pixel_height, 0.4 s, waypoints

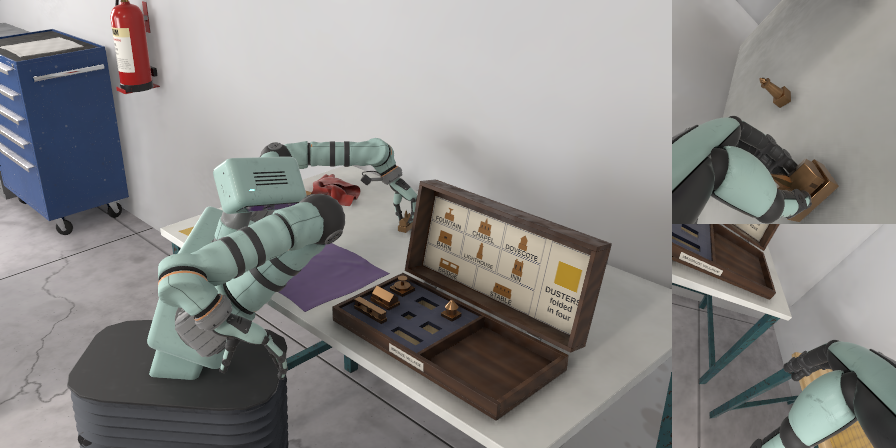R -160 768 1039, 0 100 0, 100 0 -10, 81, tips 13 -10 103, 18 89 104, 3 90 105. L 177 919 1937, 0 100 0, -87 0 49, 17, tips 13 -23 105, 18 -52 106, 4 -53 106. Base. Camera 953, -1 43 90, 100 3 0

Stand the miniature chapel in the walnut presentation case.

R252368186500500500500 L405216038500500500484t501484495i500513496m500507498 B500500500
